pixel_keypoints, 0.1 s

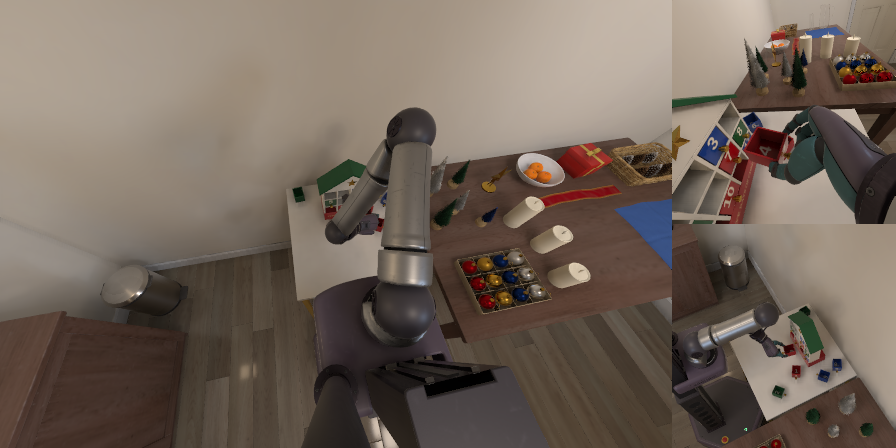R 119 -36 897, 1 -24 97, 100 3 0, 29, tips 15 15 124, 16 75 125, 7 44 63, -10 42 56, -22 42 51. Base. Camera 935, 0 -50 -87

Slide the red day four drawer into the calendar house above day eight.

R550480504534472499541470504t501518497i502482496m500500500r500500500l501499501 B500500500
